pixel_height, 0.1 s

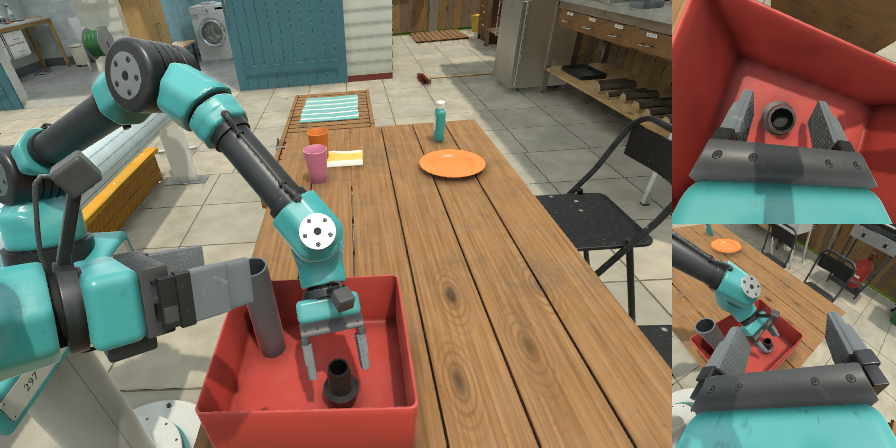R -135 233 279, 75 29 60, 66 -33 -67, 94. L -41 514 380, 12 70 -71, -99 0 -17, 68. Camera 610, -5 56 83, 100 8 0

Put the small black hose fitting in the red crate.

R211272377 L334344139500500500504
